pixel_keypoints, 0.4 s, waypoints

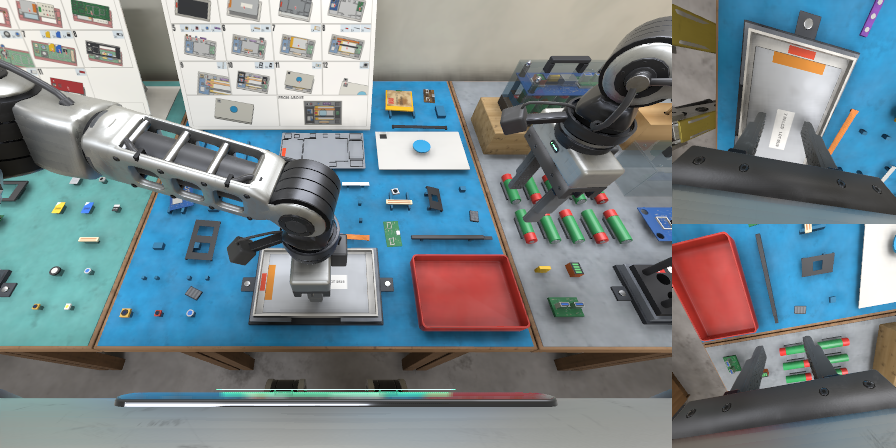R 290 -39 452, -1 53 85, -5 -85 53, 52. L -31 85 470, 0 53 85, -1 -85 53, 50. Base. Head 0 58. Camera 473, 0 -53 -85

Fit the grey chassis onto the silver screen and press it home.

R743369500 L477454512472481528491568489 B500500500 E500499
